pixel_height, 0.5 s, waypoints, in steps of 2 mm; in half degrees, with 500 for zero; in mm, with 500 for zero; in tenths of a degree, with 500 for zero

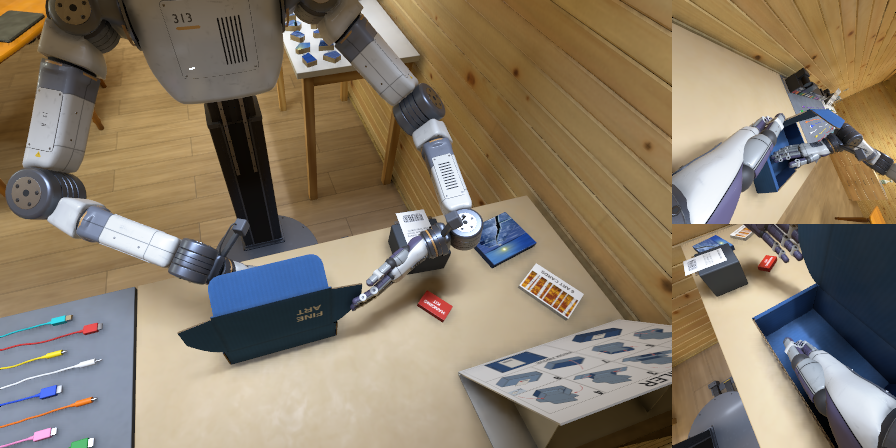R -171 794 456, -3 75 66, 74 46 -49, 29, tips 55 104 74, 27 143 97, 4 153 102, -17 145 98, -40 123 85. L 57 671 431, -94 9 33, 27 -37 89, 30, tips 56 -104 74, 27 -143 97, 4 -154 102, -18 -145 98, -40 -123 85. Base. Camera 1646, 1 80 60, 100 -2 0

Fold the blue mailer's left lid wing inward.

R257272423506501505499i500500500m500500500r490494505 L331240484494501493499t500500500i500500500m500501501r500500500l500500500 B500500500
